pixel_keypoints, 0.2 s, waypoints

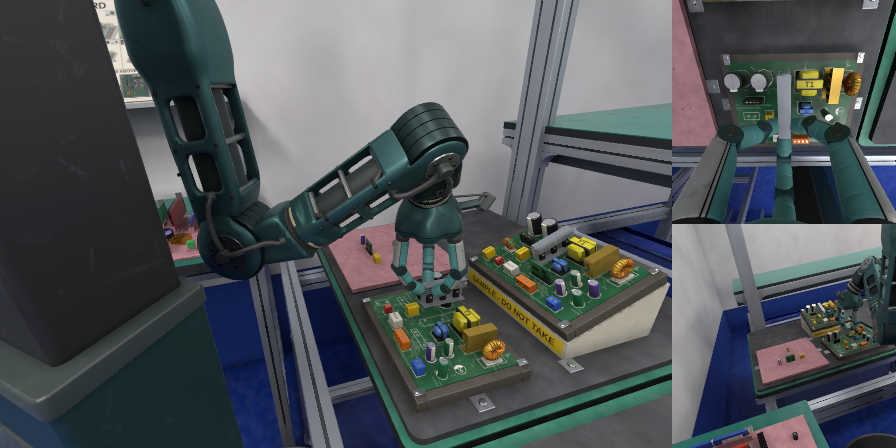R 143 93 492, 11 90 41, -28 43 -86, 12, tips 0 -14 152, 14 8 152, -12 7 151. Base. Camera 334, -6 -91 -40

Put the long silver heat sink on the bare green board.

R590499516589595504590607524t501510495i491490494m505496497 B500500500
